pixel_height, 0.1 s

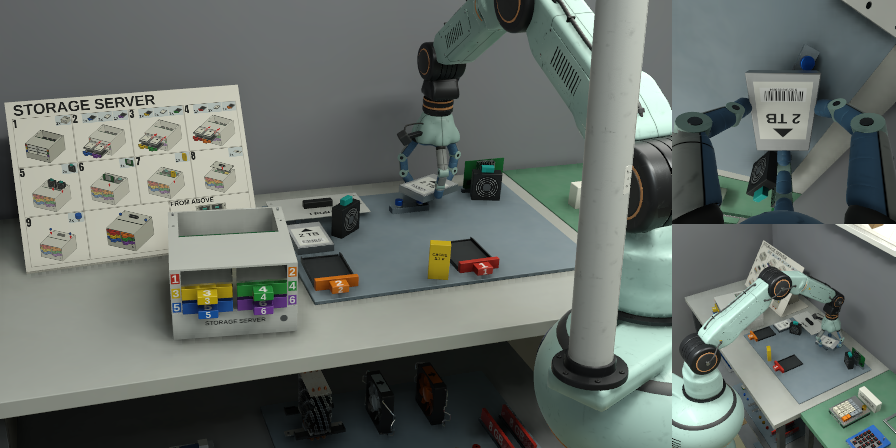R 209 698 1691, -1 100 1, -19 -1 98, 76, tips 0 -48 146, 38 23 146, -40 23 146. Base. Camera 763, 1 43 90, 100 -2 0

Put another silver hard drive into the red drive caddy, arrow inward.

R442194063499461499485t500515498i480488495m520489495 B500500500
